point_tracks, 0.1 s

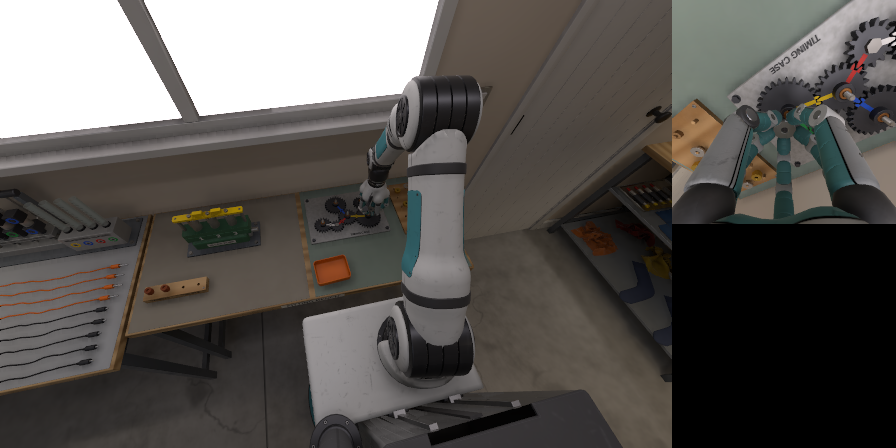R 136 -58 987, 0 56 83, -23 -80 55, 23, tips 0 -18 147, 18 -6 146, 11 17 147, -12 16 147, -18 -6 146. Base. Head -12 56. Camera 854, 0 -56 -83
0: (374.2, 186.8, 0.888)
1: (372.0, 212.2, 0.975)
2: (368.6, 203.7, 0.998)
3: (0.000, -0.018, 0.147)
4: (0.018, -0.006, 0.146)
5: (0.011, 0.017, 0.147)
6: (-0.012, 0.016, 0.147)
7: (-0.018, -0.006, 0.146)
base: (0.000, 0.000, 0.000)
head: (-0.209, 0.978)

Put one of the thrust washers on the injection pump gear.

0: (372.2, 187.8, 0.894)
1: (369.4, 211.4, 0.986)
2: (367.3, 205.9, 1.001)
3: (0.000, -0.005, 0.140)
4: (0.004, -0.001, 0.138)
5: (0.002, 0.002, 0.138)
6: (-0.002, 0.002, 0.138)
7: (-0.003, -0.001, 0.138)
head: (-0.210, 0.978)
